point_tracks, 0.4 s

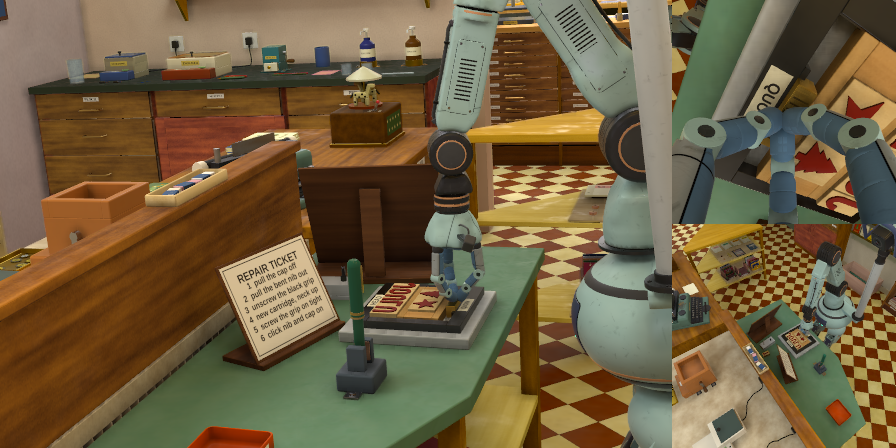R 206 120 1754, 7 96 26, -94 -3 34, 0, tips 0 -9 146, 7 3 144, -7 3 144. Base. Camera 650, -8 -96 -26
0: (451.7, 225.6, 1.723)
1: (459.9, 292.7, 1.751)
2: (448.6, 292.2, 1.758)
3: (0.000, -0.009, 0.146)
4: (0.007, 0.003, 0.144)
5: (-0.007, 0.003, 0.144)
base: (0.000, 0.000, 0.000)

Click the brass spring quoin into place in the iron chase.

0: (452.4, 231.3, 1.725)
1: (461.0, 298.3, 1.754)
2: (449.6, 297.8, 1.760)
3: (0.000, -0.003, 0.143)
4: (0.000, 0.000, 0.141)
5: (-0.001, 0.001, 0.141)
